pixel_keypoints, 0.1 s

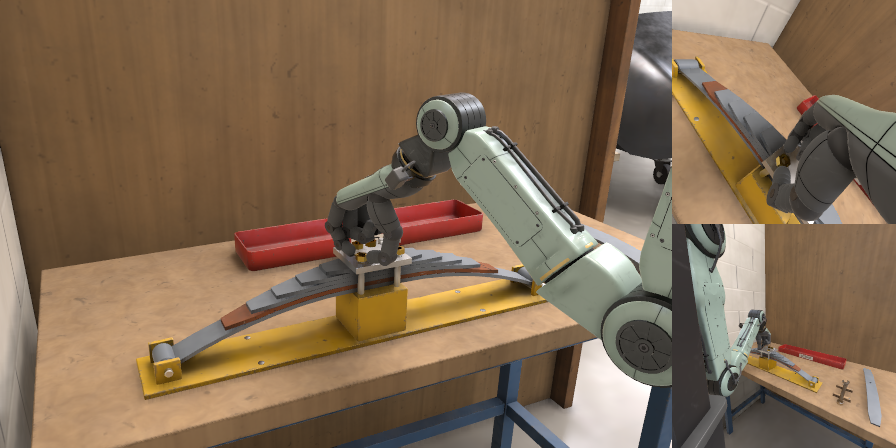R 40 55 917, -2 93 37, -74 -26 62, 12, tips 22 34 128, 23 78 130, 8 53 90, -13 48 80. Base. Camera 516, 0 -94 -35

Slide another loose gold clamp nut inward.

R528441500531555502518548498t500503500i500495500m500500500r500500499 B500500500
